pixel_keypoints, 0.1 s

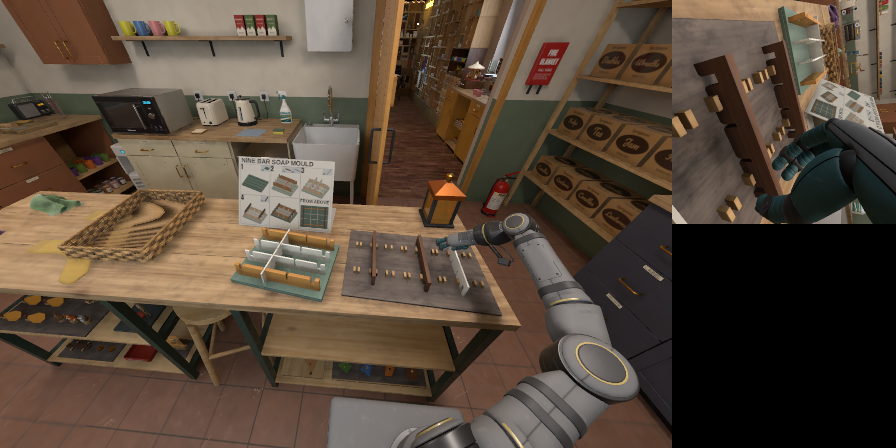R 375 80 750, 7 36 93, -99 -10 11, 26, tips 13 20 104, 18 59 105, 4 58 105. Base. Head 5 39. Camera 646, 0 -78 -63

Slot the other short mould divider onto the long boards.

R626518500616535501605533499t500500500i500500500m500500500 B500460498 E499500
